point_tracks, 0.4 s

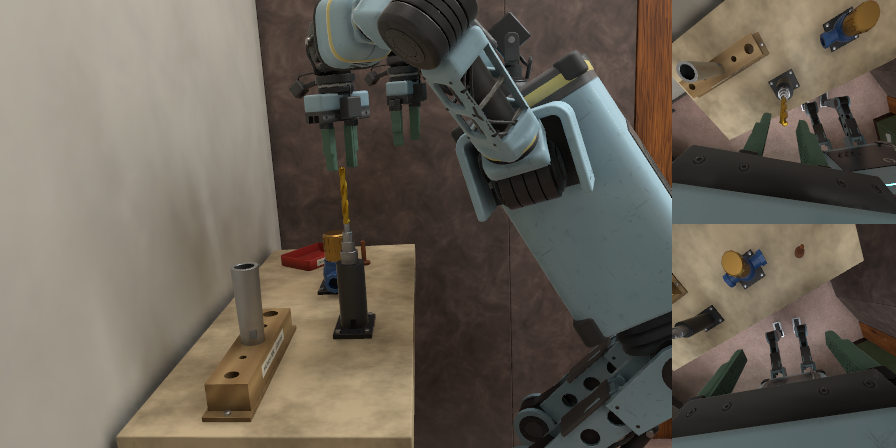R 157 -192 1328, 8 97 22, 41 -23 88, 110. L 11 -110 1071, 8 97 21, 75 -20 63, 36. Base. Camera 445, -8 -97 -22
0: (403.1, 80.4, 1.302)
1: (396.9, 139.4, 1.271)
2: (414.8, 133.2, 1.386)
10: (335.4, 92.5, 1.045)
11: (352.5, 159.2, 1.088)
12: (328.9, 163.5, 1.053)
base: (0.000, 0.000, 0.000)

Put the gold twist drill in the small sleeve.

0: (403.2, 80.4, 1.302)
1: (396.9, 139.4, 1.271)
2: (414.8, 133.2, 1.386)
10: (342.2, 58.2, 1.015)
11: (359.6, 128.2, 1.058)
12: (335.5, 131.6, 1.023)
